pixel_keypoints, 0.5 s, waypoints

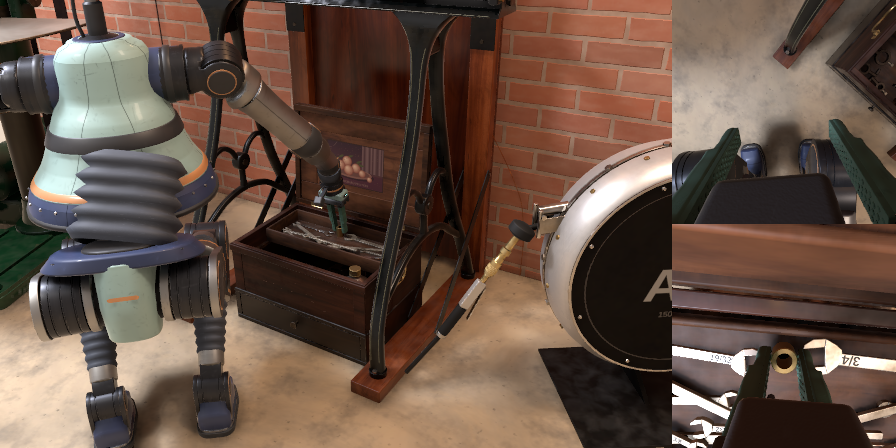R 12 11 2039, 15 80 57, 83 21 -51, 23. L -476 -202 1772, 4 89 46, 98 -12 15, 80. Camera 1182, -4 -89 -46

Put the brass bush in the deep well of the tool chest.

R497447496500495493506497499 L314320500
